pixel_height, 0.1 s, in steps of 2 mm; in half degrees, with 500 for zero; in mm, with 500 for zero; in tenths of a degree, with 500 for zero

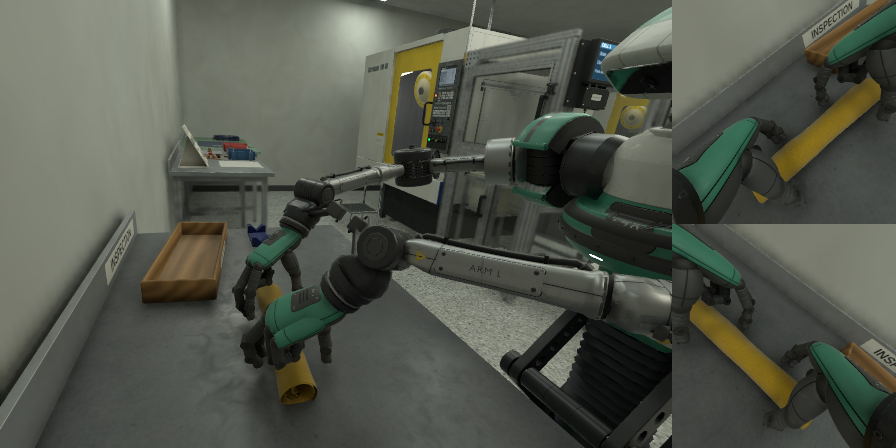R -88 329 538, 11 98 -15, -82 0 -58, 80, tips 15 0 124, 23 94 126, 6 95 125, -10 40 66, -21 39 59. L -38 327 404, -2 98 19, 100 0 10, 80, tips 15 2 125, 23 -91 125, 6 -94 125, -10 -40 66, -21 -39 60. Base. Camera 1233, 2 30 95, 100 -8 0

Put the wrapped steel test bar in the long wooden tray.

R273307448500500500491t500504500i500496500m500495500r500500501l501500501 L291358449500500500496t500500499i500505500m500505500r500500500l500500500 B500500500
